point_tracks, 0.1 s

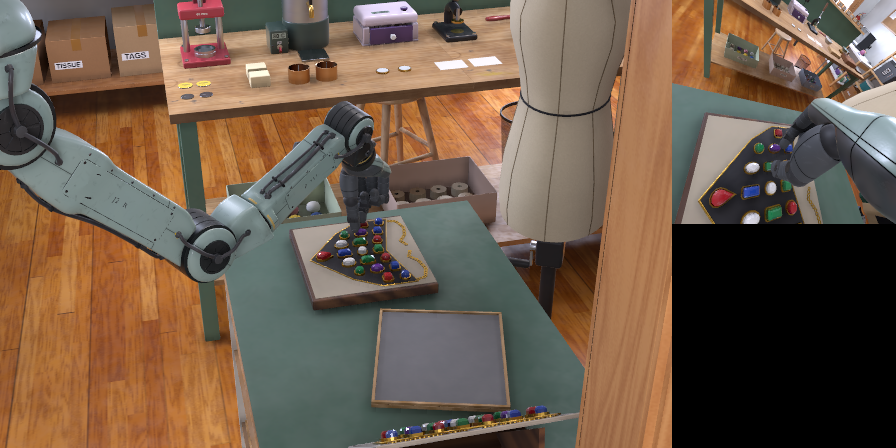R 45 -10 1871, 0 91 41, 33 -38 86, 12, tips 20 34 148, 21 79 150, 8 52 89, -13 49 79. Camera 993, -3 -87 -49
0: (358.6, 160.2, 1.822)
1: (355.4, 221.0, 1.857)
2: (360.6, 214.8, 1.885)
3: (0.020, 0.034, 0.148)
4: (0.021, 0.079, 0.150)
5: (0.008, 0.052, 0.089)
6: (-0.013, 0.049, 0.079)

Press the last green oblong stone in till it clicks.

0: (358.6, 163.5, 1.826)
1: (355.4, 224.2, 1.861)
2: (360.8, 217.9, 1.889)
3: (0.019, 0.034, 0.148)
4: (0.021, 0.078, 0.150)
5: (0.008, 0.053, 0.089)
